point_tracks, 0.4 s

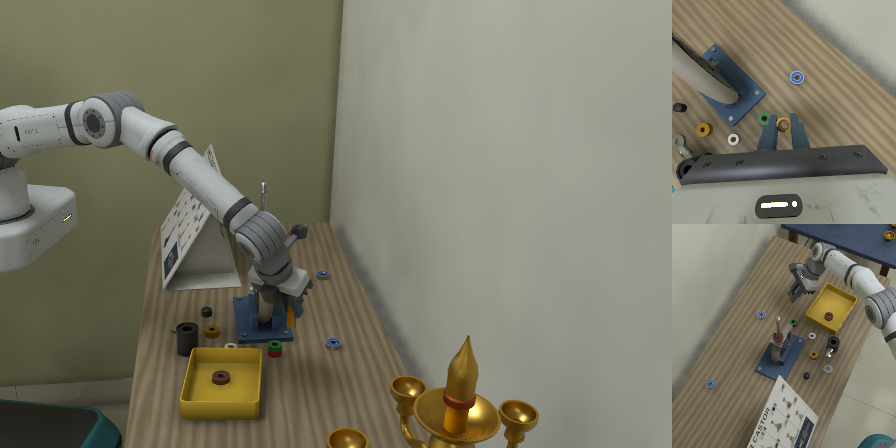R -87 169 1327, 20 66 72, 87 23 -44, 17. Camera 767, 6 -93 -36
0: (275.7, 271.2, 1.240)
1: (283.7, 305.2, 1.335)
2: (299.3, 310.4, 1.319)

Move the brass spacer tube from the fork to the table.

0: (275.8, 312.7, 1.251)
1: (289.4, 345.9, 1.340)
2: (297.4, 349.2, 1.330)
